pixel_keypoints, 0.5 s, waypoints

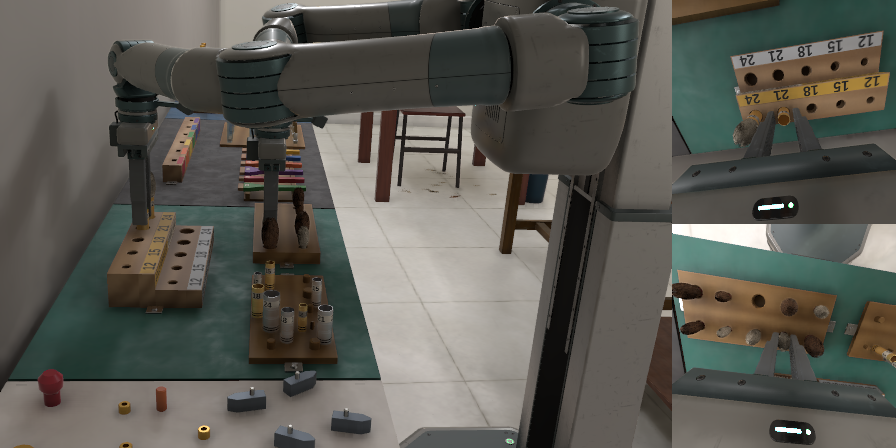R -122 -3 1363, -5 94 35, 9 35 -93, 20. L -337 -18 1273, -5 94 34, 9 35 -93, 34. Base. Camera 522, 5 -94 -34

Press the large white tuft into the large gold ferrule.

R424361491423453484423459498 L328361451327475451332460453 B500500500
